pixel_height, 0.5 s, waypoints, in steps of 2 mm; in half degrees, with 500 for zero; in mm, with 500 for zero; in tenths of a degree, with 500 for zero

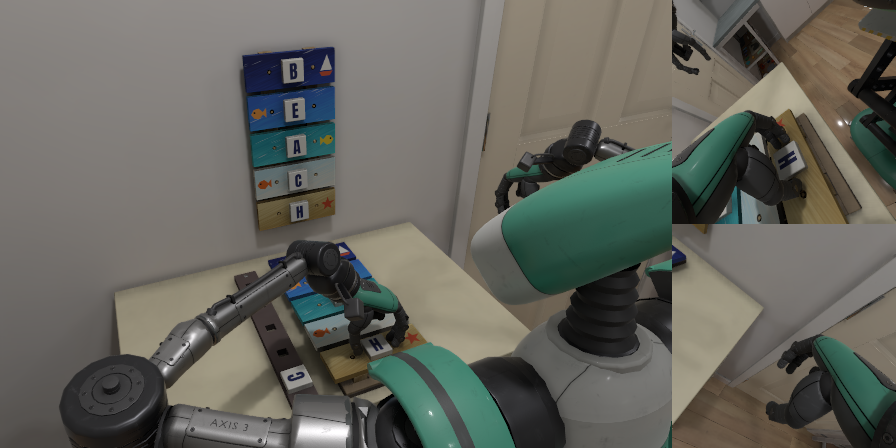R 371 532 928, 0 100 0, -41 0 91, 47, tips 15 15 124, 24 78 126, 6 78 125, -10 40 66, -22 39 59. L 66 620 642, -1 100 0, -92 -1 -40, 51, tips 15 -14 124, 23 -80 125, 6 -79 125, -10 -42 59, -21 -39 54. Base. Camera 1617, 0 51 86, 100 0 0

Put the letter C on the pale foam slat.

R514213542500500500501t500500500i500500500m500500500r500500500l500500500 L359337510500500500498t500500500i500501500m501501500r500501506l500500505 B500500500
